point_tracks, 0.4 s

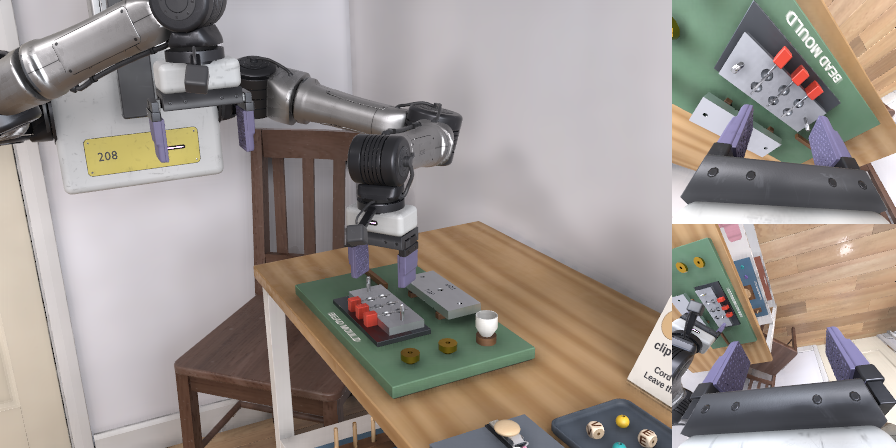R -162 -98 913, 5 94 33, -93 16 -33, 94. L 71 71 1114, 5 94 33, -84 -14 53, 70. Camera 527, -5 -94 -33
0: (192.9, 44.3, 0.873)
1: (248.3, 137.8, 0.932)
2: (157.0, 149.5, 0.895)
10: (379.7, 194.3, 1.074)
11: (356.6, 265.3, 1.138)
12: (408.6, 275.7, 1.090)

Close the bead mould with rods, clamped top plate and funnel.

0: (192.8, 44.0, 0.873)
1: (248.3, 137.6, 0.932)
2: (157.0, 149.2, 0.895)
10: (408.7, 191.4, 1.082)
11: (380.3, 267.8, 1.125)
12: (439.8, 266.2, 1.119)
